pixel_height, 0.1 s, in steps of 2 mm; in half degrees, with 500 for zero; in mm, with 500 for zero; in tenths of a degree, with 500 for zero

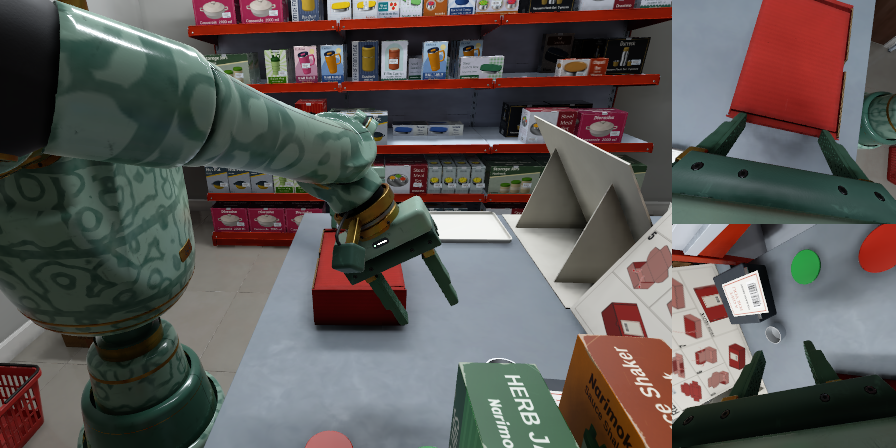R 97 293 407, 50 87 -5, -86 50 10, 54. L 40 368 810, -3 86 -51, -100 0 5, 100. Base. Camera 1301, -1 41 91, 100 3 0

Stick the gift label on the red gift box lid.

R452331503499502489500 L359226463501500500501 B500500500
